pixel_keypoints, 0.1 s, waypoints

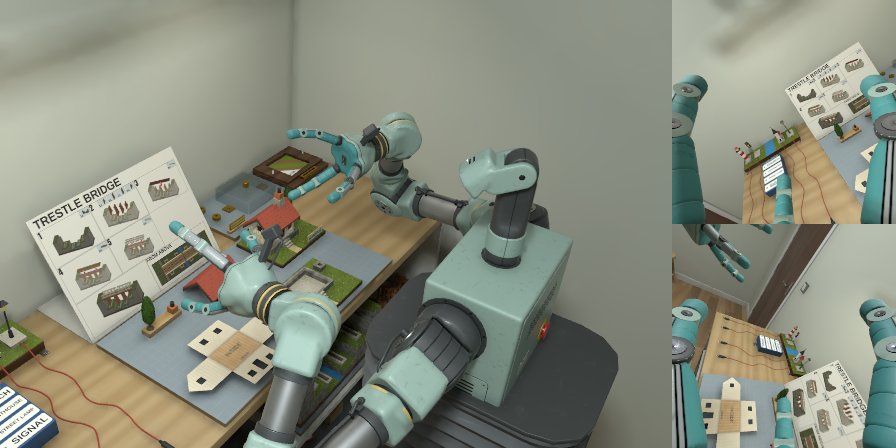R -54 -91 1320, -78 38 -49, -62 -52 59, 142, tips 0 -82 147, 71 41 147, -71 41 147. L -203 52 1098, -70 -37 61, 71 -37 59, 142, tips 0 82 147, 71 -41 147, -71 -41 147. Base. Camera 1134, 5 -82 -57

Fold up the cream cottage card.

R519395500497458499445397499 L409593527408521528323585541 B500500500
